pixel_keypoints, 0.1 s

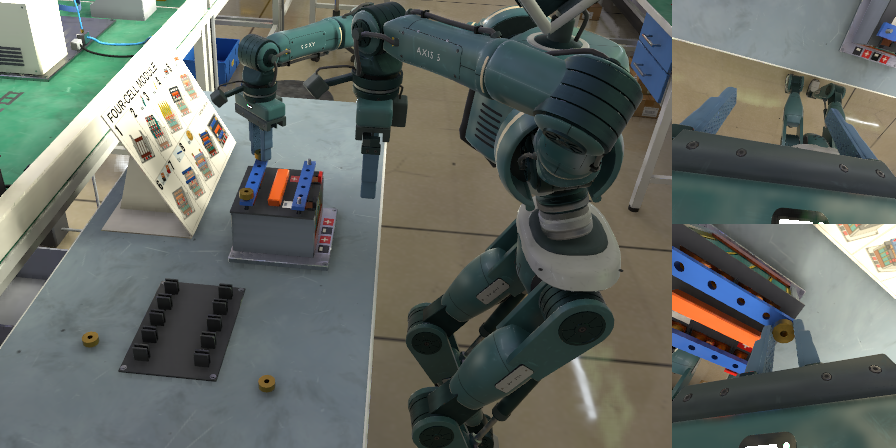R -154 -149 1387, -4 83 56, -65 -45 62, 24. L 49 -82 994, -4 82 57, 7 -56 82, 110. Base. Camera 824, 4 -82 -57

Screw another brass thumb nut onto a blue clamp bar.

R422309501425394504424387497 L538303500 B500500500
